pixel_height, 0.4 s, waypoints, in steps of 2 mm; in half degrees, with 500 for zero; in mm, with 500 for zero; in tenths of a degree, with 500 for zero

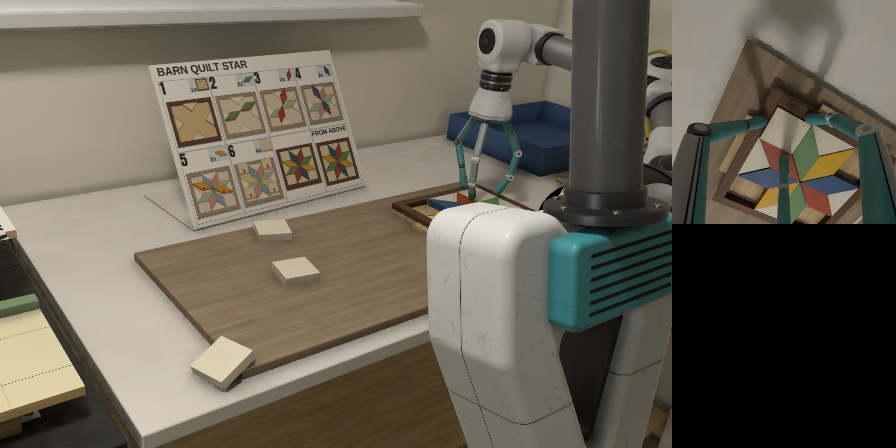R 321 487 1289, -1 100 -3, 59 -2 -81, 65, tips 0 -35 199, 36 20 199, -36 20 200. Base. Camera 1316, 3 41 91, 100 -7 0

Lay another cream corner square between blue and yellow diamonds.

R468178426501490500521t500486500i508505500m492505500 B500500500
